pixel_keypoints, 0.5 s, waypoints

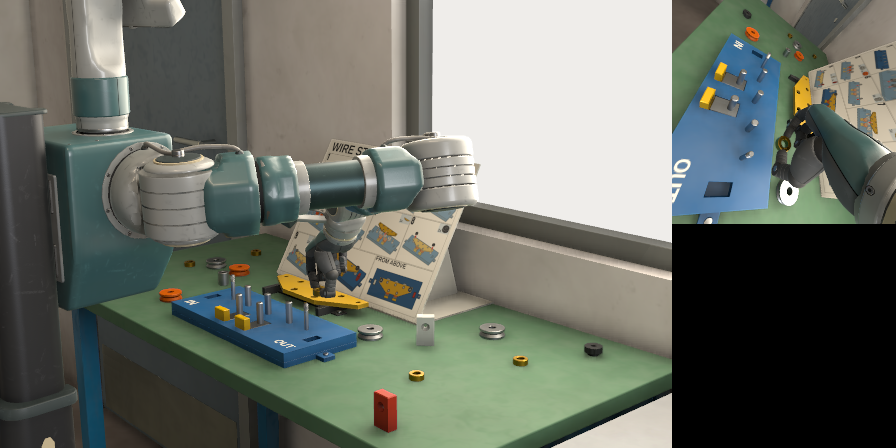R -25 128 1753, 1 97 22, -35 -21 91, 10, tips 17 29 106, 18 64 108, 6 44 66, -10 42 59, -22 41 53. Base. Camera 602, -2 -97 -23

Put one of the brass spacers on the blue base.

R415493548419589550415584546t500502499i500495497m500500500r500500500l501499500
